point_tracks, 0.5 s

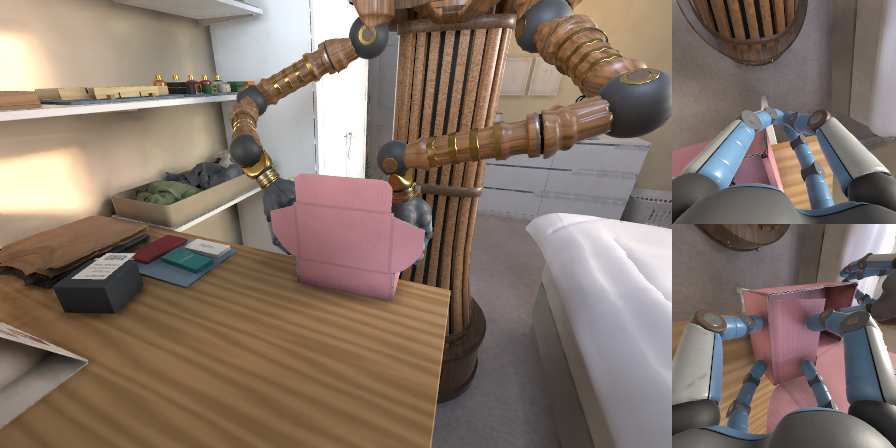R -59 38 828, 59 79 15, 29 -4 -96, 87, tips 0 -54 179, 54 1 179, 0 53 178, -54 0 179. L 211 85 845, 27 83 48, 92 -37 12, 131, tips 0 10 179, 13 0 181, 0 -141 160, -13 0 181. Base. Camera 1235, -1 -91 -42
0: (285.0, 201.1, 0.811)
1: (308.6, 237.0, 0.880)
2: (317.5, 237.3, 0.777)
3: (0.000, -0.054, 0.179)
4: (0.054, 0.001, 0.179)
5: (0.000, 0.053, 0.178)
6: (-0.054, 0.000, 0.179)
10: (405.1, 217.2, 0.788)
11: (436.9, 243.8, 0.854)
12: (387.6, 265.2, 0.836)
13: (0.000, 0.010, 0.179)
14: (0.013, 0.000, 0.181)
15: (0.000, -0.141, 0.160)
16: (-0.013, 0.000, 0.181)
base: (0.000, 0.000, 0.000)

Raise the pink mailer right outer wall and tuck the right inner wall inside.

0: (292.4, 201.8, 0.803)
1: (308.8, 238.7, 0.882)
2: (320.6, 243.5, 0.780)
3: (0.000, -0.054, 0.180)
4: (0.054, 0.000, 0.179)
5: (0.000, 0.055, 0.179)
10: (402.2, 222.5, 0.790)
11: (435.4, 245.7, 0.853)
12: (392.2, 268.9, 0.844)
14: (0.010, 0.000, 0.179)
15: (0.001, -0.131, 0.167)
16: (-0.010, 0.000, 0.179)
